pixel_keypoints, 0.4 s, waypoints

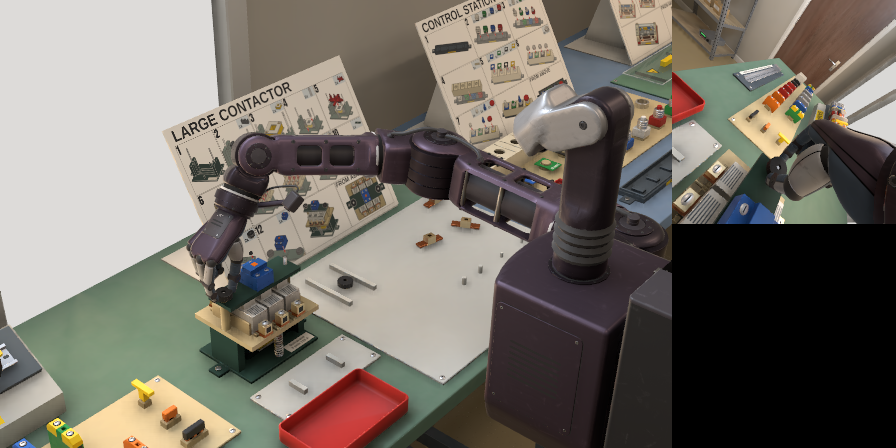R -164 96 1472, 2 85 52, -64 41 -65, 9, tips 16 24 104, 13 54 105, 6 38 53, -8 35 47, -18 35 43. Base. Camera 979, -1 -85 -52

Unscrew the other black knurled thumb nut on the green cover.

R381492499397593498376604501t500496500i500504500r500499500l501499501 B500500500
